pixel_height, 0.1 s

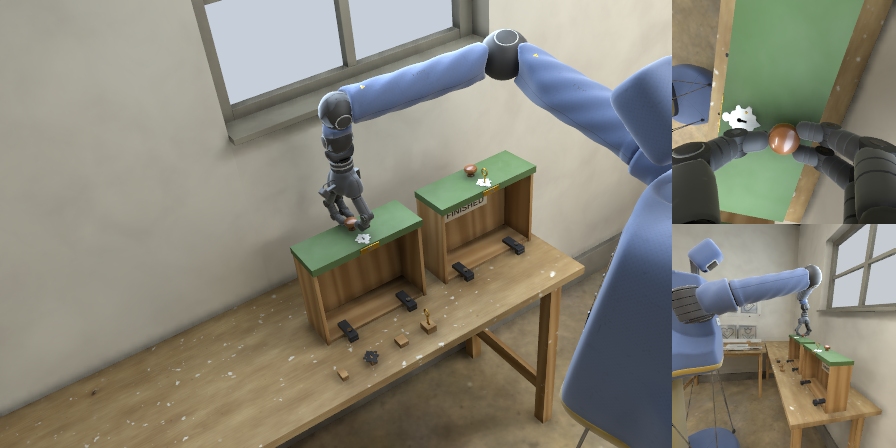R -101 970 1392, 0 100 0, -65 0 76, 28, tips 0 -28 159, 15 23 161, -15 21 161. Base. Camera 1268, -8 57 82, 99 15 0

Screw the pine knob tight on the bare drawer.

R351223298500482500504t500498500i500503500m500503500 B500500500
